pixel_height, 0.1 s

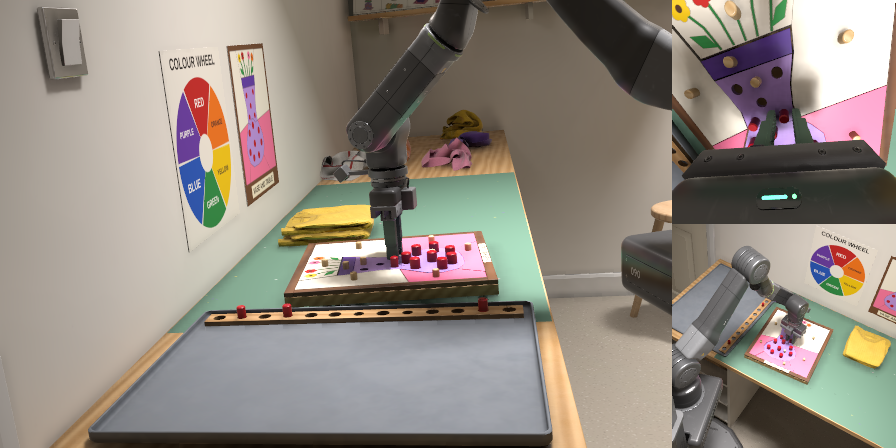R 69 375 1348, 0 100 0, 30 0 95, 23. Base. Camera 420, -2 23 97, 99 10 0

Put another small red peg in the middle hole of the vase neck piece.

R393244055500500500500 B500500500
